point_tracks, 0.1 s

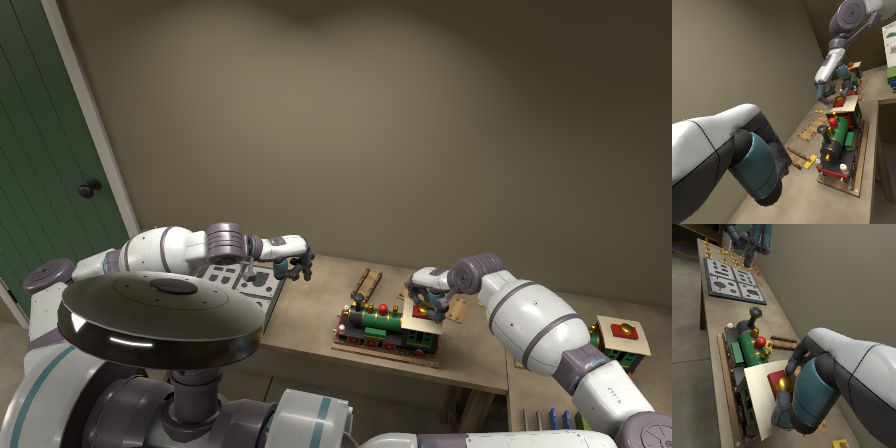R 232 225 1215, 0 77 63, -54 -53 65, 18, tips 24 32 133, 26 85 135, 9 55 93. L -82 135 1225, 32 66 68, -79 59 -20, 0, tips 30 -55 100, 26 -59 153, 8 -54 93. Base. Camera 1115, 1 -77 -64
0: (429.1, 276.5, 1.139)
1: (428.0, 313.2, 1.203)
2: (418.5, 303.8, 1.228)
3: (0.024, 0.032, 0.133)
4: (0.026, 0.085, 0.135)
5: (0.009, 0.055, 0.093)
10: (286.1, 245.7, 1.144)
11: (301.0, 276.4, 1.223)
12: (307.1, 271.8, 1.227)
13: (0.030, -0.055, 0.100)
14: (0.026, -0.059, 0.153)
15: (0.008, -0.054, 0.093)
base: (0.000, 0.000, 0.000)

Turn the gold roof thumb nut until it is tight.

0: (429.0, 276.0, 1.141)
1: (429.1, 311.6, 1.207)
2: (416.7, 304.6, 1.225)
4: (0.025, 0.084, 0.135)
10: (286.3, 245.6, 1.144)
11: (301.2, 276.3, 1.223)
12: (307.2, 271.7, 1.227)
13: (0.030, -0.055, 0.099)
14: (0.026, -0.059, 0.154)
